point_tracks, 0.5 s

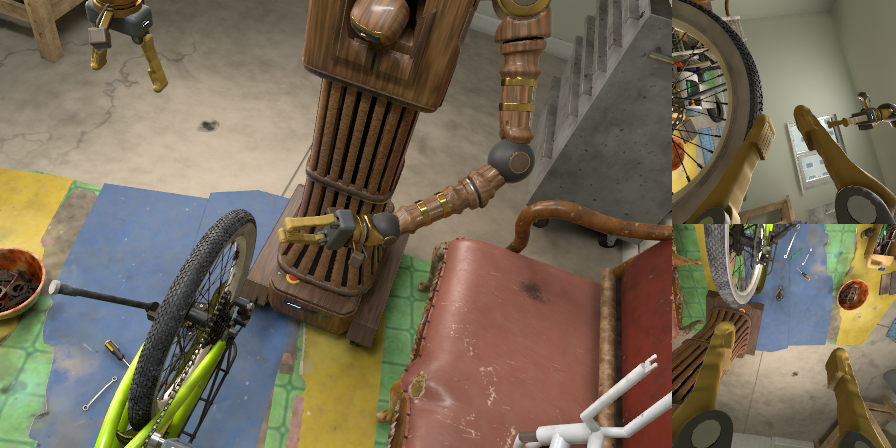R -346 -254 909, -15 62 77, -93 -35 10, 100. L -88 13 1038, -90 0 -44, 37 -53 -76, 24. Camera 1648, 15 -63 -76
0: (117.2, 4.0, 0.817)
1: (160.7, 82.5, 0.903)
2: (96.4, 59.6, 0.915)
10: (344.6, 229.2, 1.091)
11: (292.3, 223.5, 1.021)
12: (285.2, 235.4, 1.055)

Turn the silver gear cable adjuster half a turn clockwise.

0: (117.4, 4.1, 0.817)
1: (160.8, 82.6, 0.903)
2: (96.6, 59.6, 0.914)
10: (336.6, 230.9, 1.104)
11: (286.5, 224.0, 1.029)
12: (278.2, 235.0, 1.063)
